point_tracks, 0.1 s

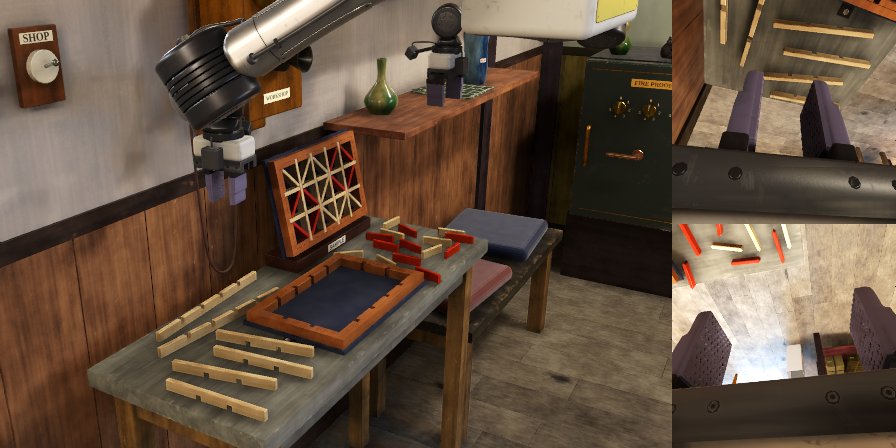R 254 -297 1717, 1 94 35, 53 -30 80, 94. L -190 -52 1284, 1 94 35, 91 14 -39, 32. Camera 668, -1 -94 -35
0: (446.2, 43.5, 1.674)
1: (433.6, 100.1, 1.671)
2: (453.5, 92.1, 1.762)
10: (222.0, 125.9, 1.242)
11: (238.8, 195.2, 1.274)
12: (213.6, 191.5, 1.294)

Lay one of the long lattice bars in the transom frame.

0: (446.2, 43.5, 1.675)
1: (433.5, 100.1, 1.671)
2: (453.4, 92.1, 1.762)
10: (212.5, 124.4, 1.252)
11: (228.1, 193.7, 1.282)
12: (205.9, 188.9, 1.308)
